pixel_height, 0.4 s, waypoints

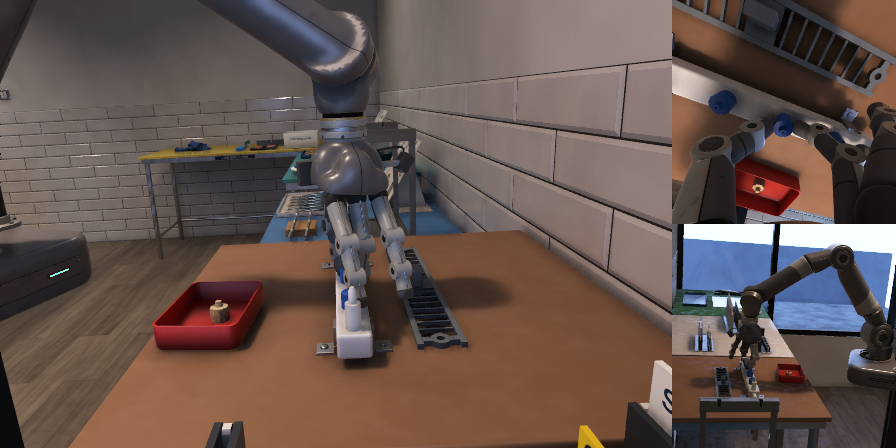R 7 228 638, 0 100 0, 34 0 -94, 20, tips 0 -24 175, 30 107 170, 0 19 176, -30 107 170. Camera 296, -1 25 97, 100 5 0

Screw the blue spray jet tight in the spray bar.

R348264069500598500485t500515500i500500500m500484494r500499500
